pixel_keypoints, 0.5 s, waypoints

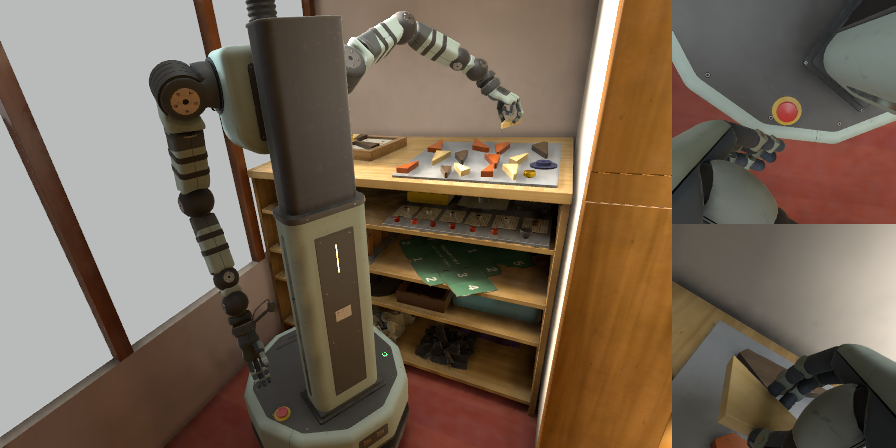R 593 -358 1236, 27 81 53, 71 21 -68, 26, tips 12 20 105, 20 59 105, 5 58 105, -9 34 51. L -183 393 956, 52 62 -58, 11 -73 -68, 81, tips 13 10 103, 18 -89 104, 3 -90 105, -11 -90 102. Base. Camera 1144, -10 -91 -40

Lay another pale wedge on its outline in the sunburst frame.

R623291561623340552631341560t501512497i499493499m501496499r500501497 L413665500430706500431732500 B500500500
